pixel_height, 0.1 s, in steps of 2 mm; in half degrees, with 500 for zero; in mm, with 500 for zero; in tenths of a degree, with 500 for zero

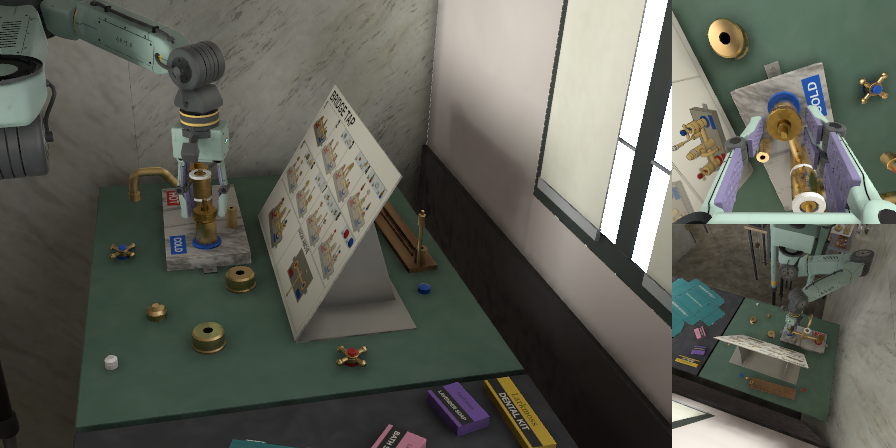R -213 597 1207, 0 100 0, -100 0 9, 47. Base. Camera 1456, 1 46 89, 100 -2 0

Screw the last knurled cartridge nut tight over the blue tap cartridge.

R204203429500444500500 B500500500
